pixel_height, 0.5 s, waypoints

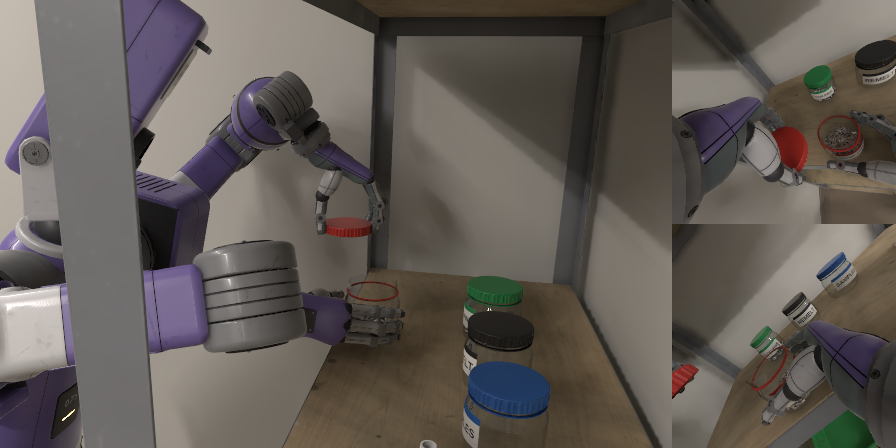R 51 338 795, 69 20 70, 71 0 -70, 96, tips 15 -13 123, 21 106 124, 4 106 126, -12 107 121. L 24 235 883, -1 100 0, -97 0 -23, 72, tips 15 -3 124, 21 -89 125, 4 -91 125, -12 -87 122. Camera 386, 0 26 97, 100 -2 0

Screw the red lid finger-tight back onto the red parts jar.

R371306042500500500500t500500500i500500501m500500500r500500500 L365247129500429499485t500479499i500512500m501508500r499502499
